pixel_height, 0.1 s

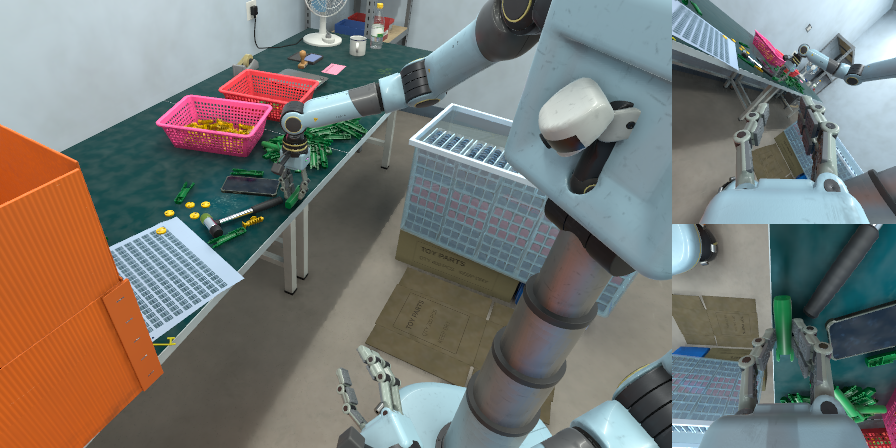R -81 716 995, 0 100 0, -93 0 37, 22. L 57 581 371, -33 0 94, 71 -66 25, 40. Camera 744, 3 64 77, 100 -5 0

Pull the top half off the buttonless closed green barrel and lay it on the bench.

R293185053500500500478 L355364162
